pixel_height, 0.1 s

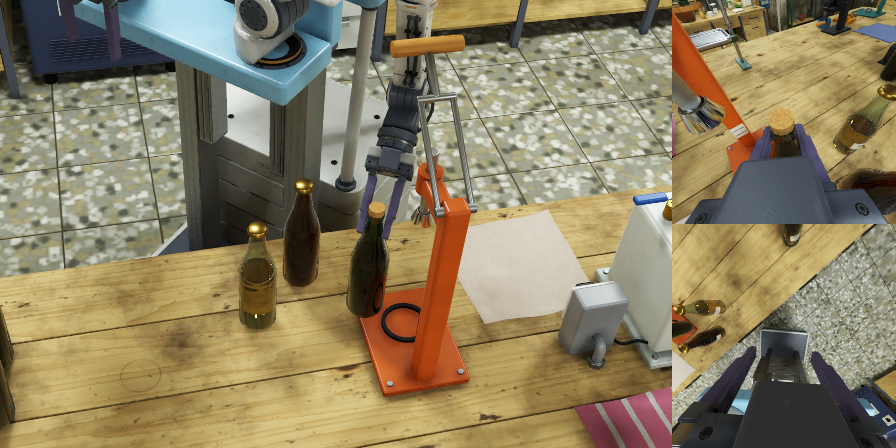R -344 952 1330, 0 100 0, -86 0 52, 80. L 130 1175 1149, -22 57 -79, -96 0 27, 31. Camera 1414, 4 71 70, 100 -6 0

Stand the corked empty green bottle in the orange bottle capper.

R092042463 L377228237500499500490
